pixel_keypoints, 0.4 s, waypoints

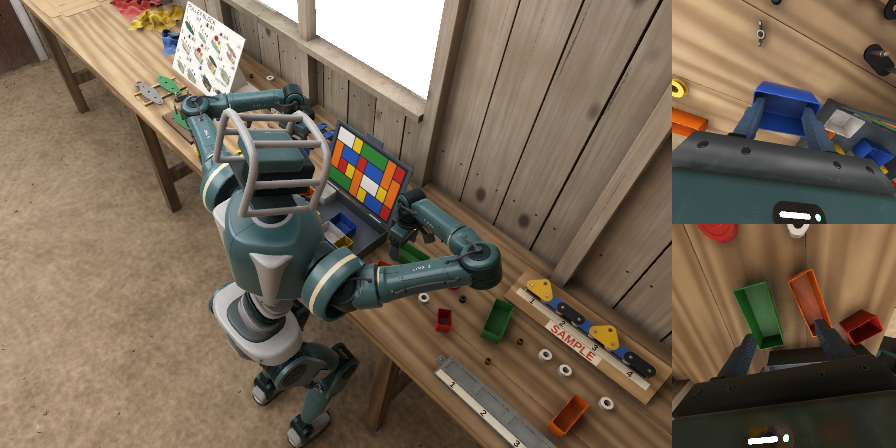R 202 70 1461, -1 63 78, -66 58 -48, 82. L -137 -274 1710, -1 63 78, 81 46 -37, 53. Base. Camera 1274, 1 -64 -77

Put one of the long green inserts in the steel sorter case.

R607526465610548468590581467 L470374459479424457463404465 B500500500
